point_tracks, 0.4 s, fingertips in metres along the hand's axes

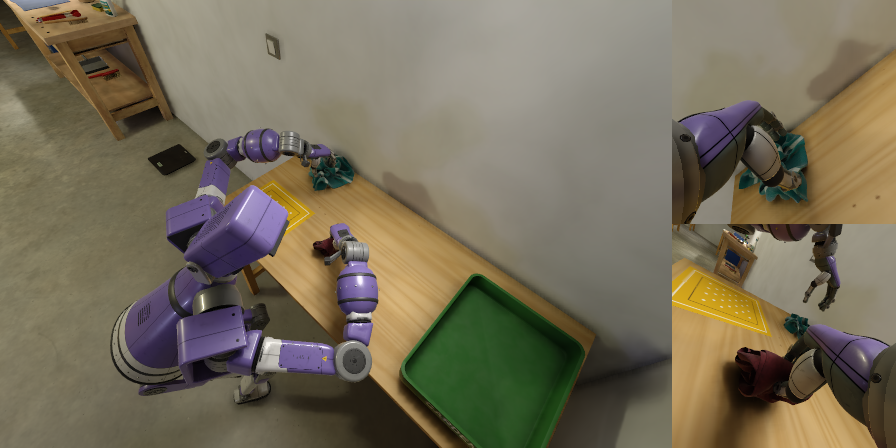R -3 67 1102, -10 37 92, -23 -91 34, 12, tips 14 30 124, 21 57 126, 3 57 127, -13 51 123. L -47 -217 1197, 10 52 85, -78 57 -26, 64, tips 15 -7 124, 21 -87 125, 4 -87 125, -12 -87 122. Base. Camera 1778, 3 -61 -79
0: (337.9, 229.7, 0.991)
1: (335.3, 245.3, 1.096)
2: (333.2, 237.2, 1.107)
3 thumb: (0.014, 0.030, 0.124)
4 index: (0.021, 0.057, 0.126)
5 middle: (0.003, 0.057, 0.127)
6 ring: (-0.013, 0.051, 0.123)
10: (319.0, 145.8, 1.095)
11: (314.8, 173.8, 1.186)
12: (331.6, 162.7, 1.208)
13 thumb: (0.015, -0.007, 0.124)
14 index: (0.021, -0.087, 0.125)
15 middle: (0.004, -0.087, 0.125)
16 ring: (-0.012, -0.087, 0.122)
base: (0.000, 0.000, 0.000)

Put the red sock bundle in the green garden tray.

0: (340.0, 225.6, 0.941)
1: (339.0, 239.6, 1.051)
2: (339.3, 234.2, 1.058)
3 thumb: (0.018, 0.056, 0.115)
4 index: (0.020, 0.039, 0.119)
5 middle: (0.005, 0.044, 0.121)
6 ring: (-0.012, 0.047, 0.122)
10: (319.0, 145.9, 1.095)
11: (314.8, 173.8, 1.186)
12: (331.6, 162.7, 1.208)
16 ring: (-0.013, -0.087, 0.122)
